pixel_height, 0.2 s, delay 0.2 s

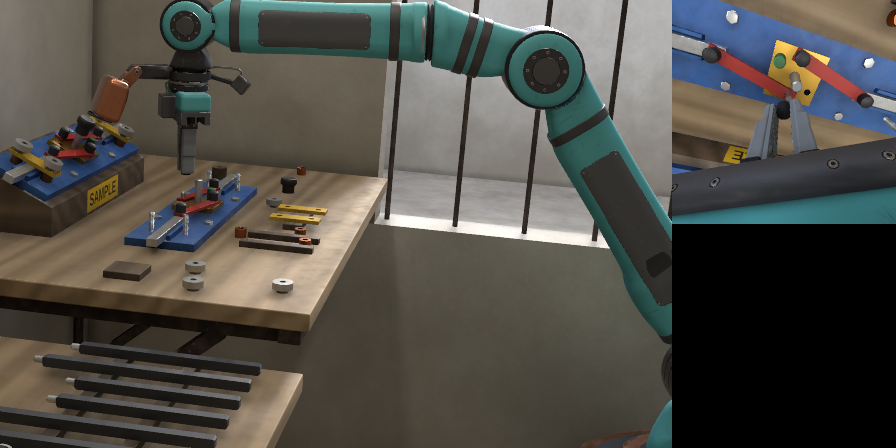R -217 364 1769, 0 100 0, 35 0 -94, 15. Camera 447, 2 24 97, 100 -7 0

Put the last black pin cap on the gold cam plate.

R183170074499500501485
